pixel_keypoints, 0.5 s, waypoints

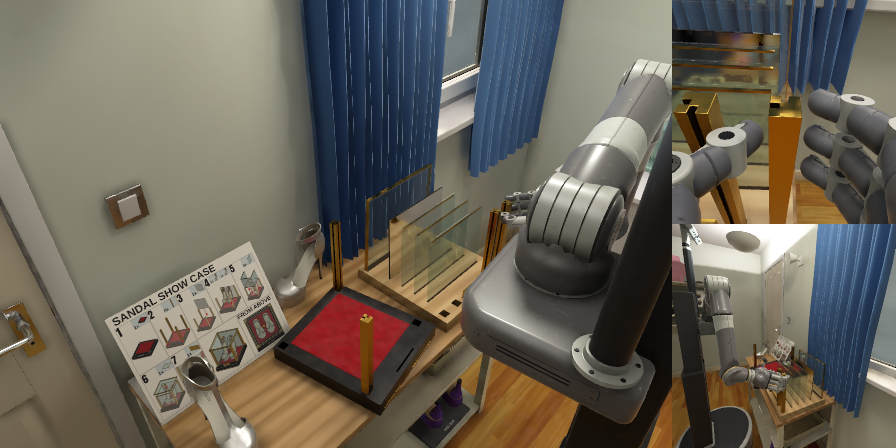R 507 -35 1491, -63 -11 77, 73 -42 54, 32, tips 0 -29 176, 30 27 178, 0 26 178, -30 26 178. Base. Camera 1814, -4 -82 -57

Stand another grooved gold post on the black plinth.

R708487501668484506672478496t500508501i500489500m500490500r500492501 B500500500
